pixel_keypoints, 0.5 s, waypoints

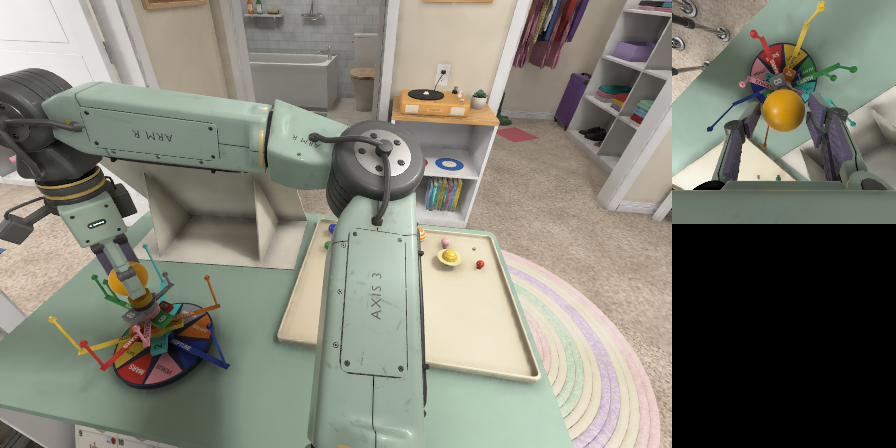R -317 76 469, -1 79 61, -68 -45 58, 60. Base. Camera 532, 0 -79 -61

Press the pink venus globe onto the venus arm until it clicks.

R255432453303561458286520462 B500500500
